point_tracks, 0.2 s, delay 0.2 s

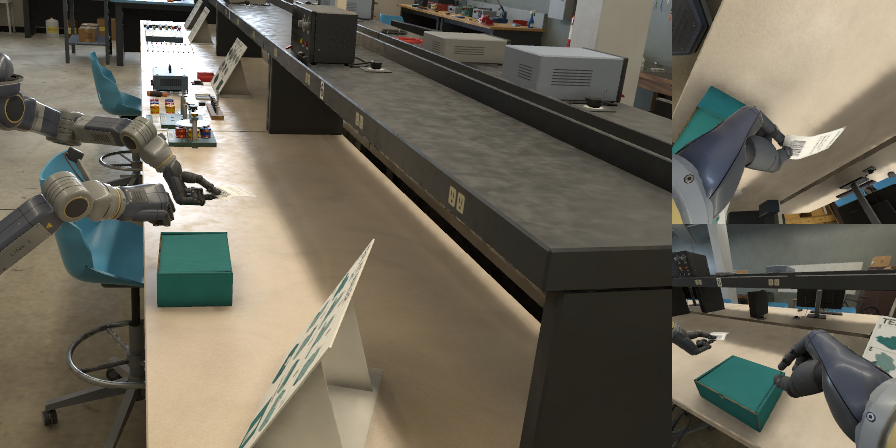R -355 -18 1506, 2 41 91, 91 -38 15, 0, tips 15 36 125, 16 58 126, 7 44 74, -10 40 66, -22 39 60. L -302 -74 1907, 97 20 13, 23 -92 -31, 0, tips 15 -42 123, 17 -50 125, 6 -45 63, -10 -43 55, -22 -42 50. Base. Camera 1623, 7 -94 -33
0: (140.0, 186.5, 1.397)
1: (150.7, 216.0, 1.505)
2: (160.4, 212.1, 1.508)
3: (0.015, 0.036, 0.125)
4: (0.016, 0.058, 0.126)
5: (0.007, 0.044, 0.074)
6: (-0.010, 0.040, 0.066)
7: (-0.022, 0.039, 0.060)
10: (166.7, 183.3, 1.892)
11: (215.2, 189.7, 1.904)
12: (213.7, 197.1, 1.910)
13: (0.015, -0.042, 0.123)
14: (0.017, -0.050, 0.125)
15: (0.006, -0.045, 0.063)
16: (-0.010, -0.043, 0.055)
17: (-0.022, -0.042, 0.050)
base: (0.000, 0.000, 0.000)

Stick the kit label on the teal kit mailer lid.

0: (142.8, 188.0, 1.397)
1: (153.2, 217.2, 1.505)
2: (162.7, 213.4, 1.508)
4: (0.016, 0.059, 0.126)
6: (-0.010, 0.041, 0.066)
7: (-0.021, 0.039, 0.060)
10: (168.5, 184.1, 1.892)
11: (217.0, 190.7, 1.904)
12: (215.5, 198.1, 1.910)
13: (0.023, -0.076, 0.103)
14: (0.026, -0.012, 0.099)
16: (-0.010, -0.044, 0.055)
base: (0.002, 0.000, -0.002)
